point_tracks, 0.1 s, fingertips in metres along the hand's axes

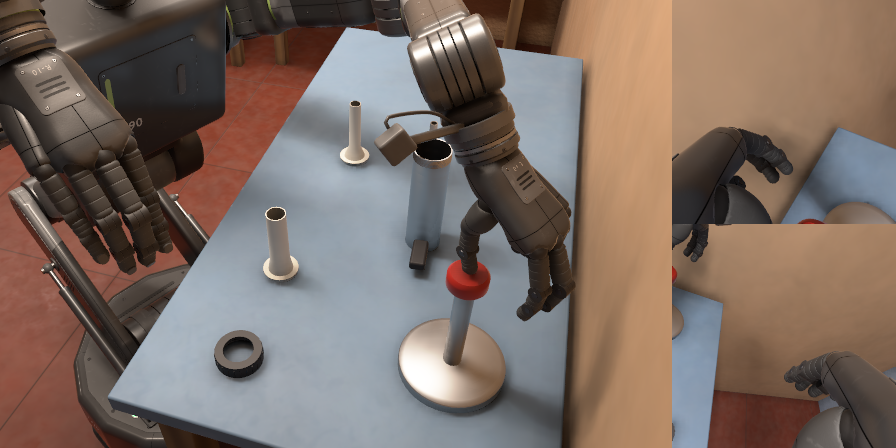R -186 -12 541, 1 73 69, 71 48 -52, 96, tips 15 -12 123, 21 106 124, 4 106 125, -13 107 122, -28 104 102. L 164 59 638, -3 72 69, -71 -50 50, 57, tips 15 -11 124, 24 -83 126, 6 -84 125, -10 -40 66, -22 -39 60. Base. Camera 663, -1 -73 -68
0: (75.8, 84.9, 0.458)
1: (82.3, 178.2, 0.571)
2: (154.6, 242.4, 0.511)
3 thumb: (0.015, -0.012, 0.123)
4 index: (0.021, 0.106, 0.124)
5 middle: (0.004, 0.106, 0.125)
6 ring: (-0.013, 0.107, 0.122)
7 little: (-0.028, 0.104, 0.102)
10: (526.9, 191.7, 0.555)
11: (467.7, 261.8, 0.657)
12: (531.8, 303.9, 0.618)
13 thumb: (0.015, -0.011, 0.124)
14 index: (0.024, -0.083, 0.126)
15 middle: (0.006, -0.084, 0.125)
16 ring: (-0.010, -0.040, 0.066)
17 little: (-0.022, -0.039, 0.060)
base: (0.000, 0.000, 0.000)

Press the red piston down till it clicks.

0: (78.5, 87.2, 0.457)
1: (84.3, 180.1, 0.569)
2: (157.1, 244.9, 0.509)
10: (529.0, 187.3, 0.551)
11: (463.3, 255.4, 0.656)
12: (541.4, 304.9, 0.611)
13 thumb: (0.016, -0.002, 0.125)
14 index: (0.024, -0.089, 0.125)
15 middle: (0.006, -0.090, 0.125)
17 little: (-0.022, -0.040, 0.060)
